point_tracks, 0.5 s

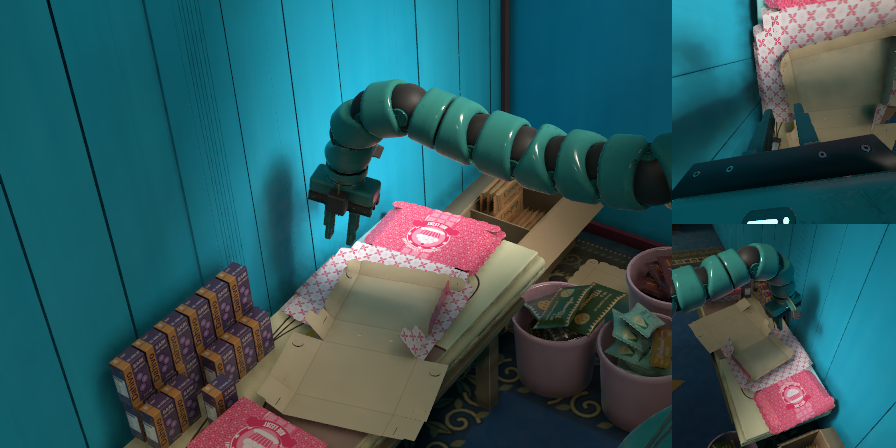R 8 17 1921, -7 76 65, 93 28 -23, 28. Camera 1296, -9 -80 -60
0: (344.8, 177.8, 1.843)
1: (326.4, 228.8, 1.926)
2: (352.5, 236.8, 1.915)

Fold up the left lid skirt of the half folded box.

0: (347.3, 201.6, 1.872)
1: (329.1, 250.7, 1.956)
2: (354.9, 258.7, 1.944)
